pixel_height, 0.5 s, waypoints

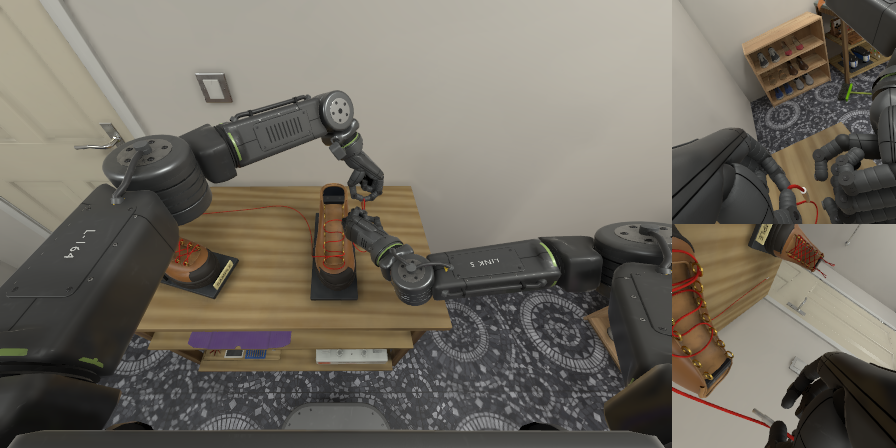R 62 424 379, 17 17 97, -99 0 17, 6, tips 14 26 91, 15 53 92, 6 36 62, -9 34 56, -18 32 50. L 61 402 402, -13 95 -28, -98 -18 -13, 0, tips 15 -33 91, 16 -44 92, 5 -38 54, -8 -35 48, -18 -35 44. Base. Head 0 50. Camera 714, 0 77 64, 100 0 0

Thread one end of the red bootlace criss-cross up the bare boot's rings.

R363207294511500505501t500500500i500500500m500500500r500501499l500500500 L362200312t500494497i501506497m500500500r500501500l501501501 B500500500 E500500
